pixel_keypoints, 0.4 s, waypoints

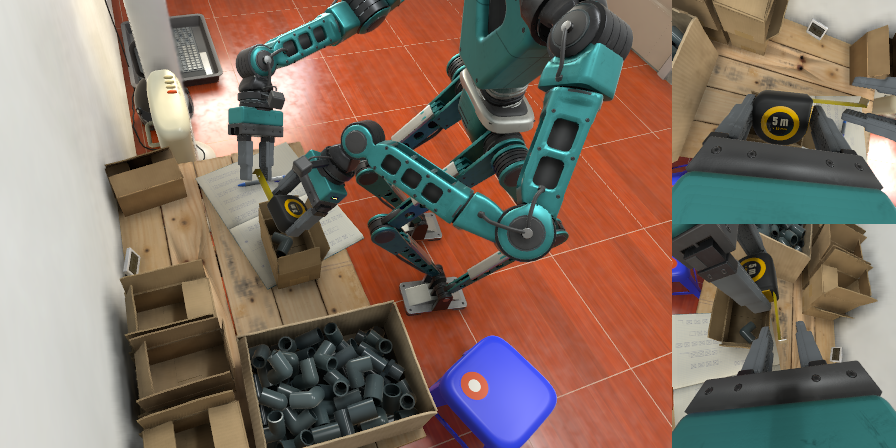R -155 -96 924, -2 99 11, -72 6 -69, 34. L -92 -23 902, -66 57 49, -38 -82 43, 77. Camera 918, 9 -58 -81

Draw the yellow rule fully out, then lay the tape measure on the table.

R420331500424425488416424513 L492421500443451498459510501
